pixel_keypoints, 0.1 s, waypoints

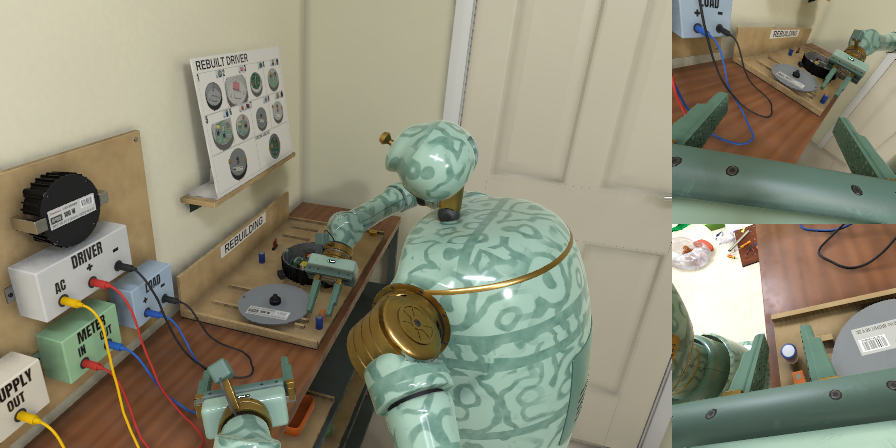R -35 188 1097, -27 85 -45, -95 -16 28, 34. L -140 233 777, -16 -22 96, 98 -14 13, 110. Base. Camera 677, 3 -92 -40

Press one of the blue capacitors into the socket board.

R498559503 L409788501 B500500500
